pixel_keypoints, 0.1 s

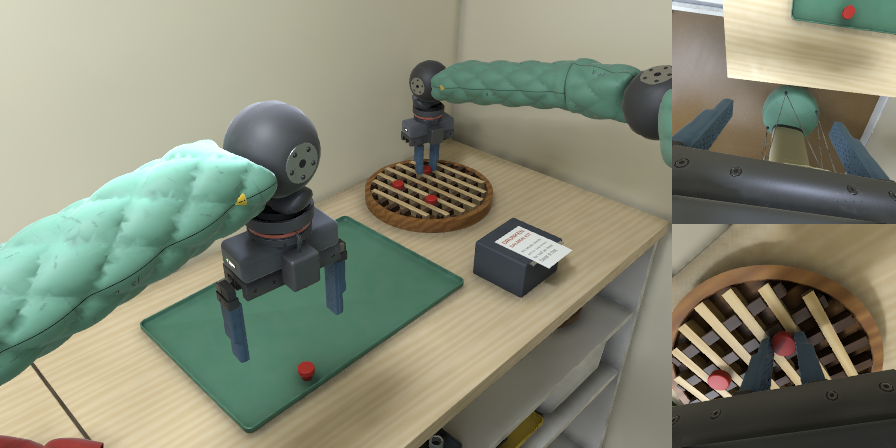R 210 -134 1529, 4 84 54, 92 -24 31, 25. L -50 108 709, 4 84 54, 81 -34 48, 110. Camera 769, -4 -84 -54

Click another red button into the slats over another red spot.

R590342499578417498599409500 L443509500501612500400686500
